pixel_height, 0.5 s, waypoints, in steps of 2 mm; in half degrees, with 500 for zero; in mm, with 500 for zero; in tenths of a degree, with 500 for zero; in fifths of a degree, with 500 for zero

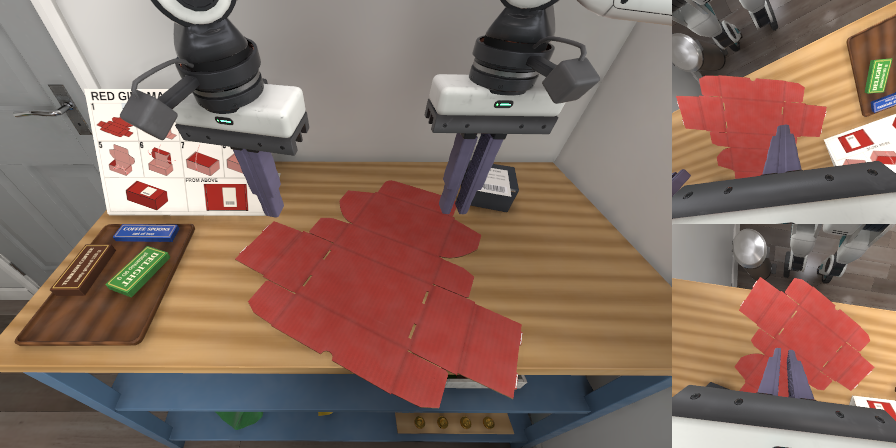R 170 274 328, -1 100 1, -100 -1 1, 12. L -88 269 316, 7 98 17, -96 2 28, 0. Base. Head 0 44. Camera 1371, 0 69 72, 100 0 0

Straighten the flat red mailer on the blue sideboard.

R409248504505529518488 L297225501511515497501 B500500500
